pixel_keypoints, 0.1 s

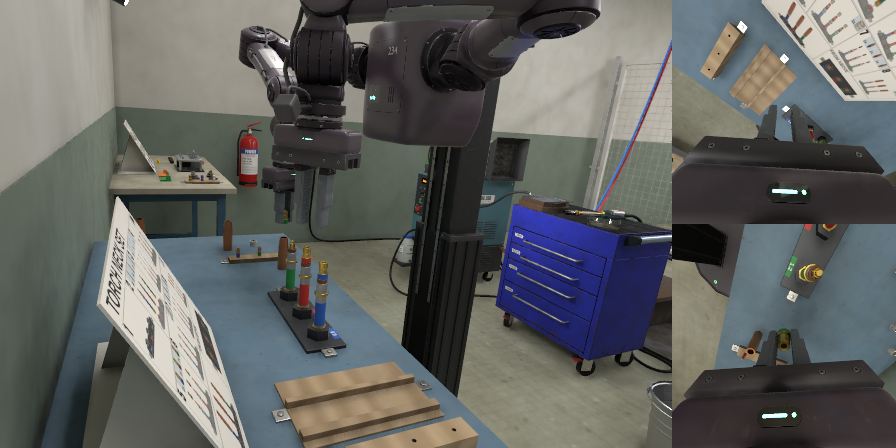R -124 -16 1055, -8 96 26, -60 17 -79, 18. L -33 -10 615, -8 96 26, -88 -19 43, 20. Base. Camera 434, 8 -96 -25

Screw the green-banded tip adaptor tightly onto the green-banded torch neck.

R456409451455487447452490457 L481356500 B500500500
